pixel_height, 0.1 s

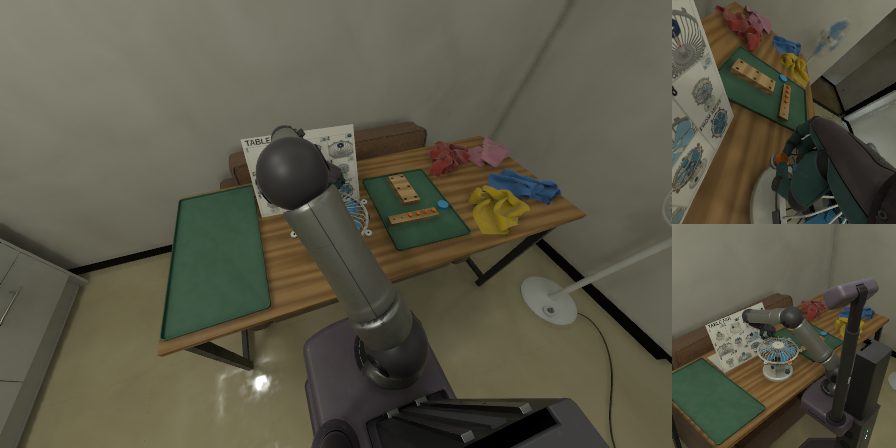R -17 544 576, 4 100 -1, 100 -4 3, 3, tips 19 34 106, 18 59 109, 7 45 62, -10 43 56, -22 42 51. Base. Camera 708, 0 79 62, 100 0 0

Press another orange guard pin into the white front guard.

R330190160501500501497t503525482i506475481m500500500r500500501l500500500 B500500500
